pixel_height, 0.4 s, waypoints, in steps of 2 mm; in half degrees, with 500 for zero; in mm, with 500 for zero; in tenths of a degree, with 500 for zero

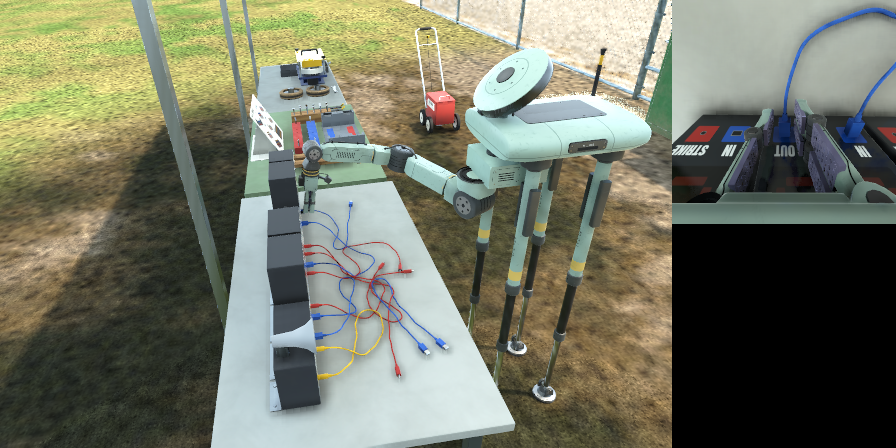R -179 920 1616, -16 99 -2, 13 0 -99, 26. Base. Camera 1808, -4 53 85, 100 7 0

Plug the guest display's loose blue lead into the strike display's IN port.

R316198456500539499500 B500500500
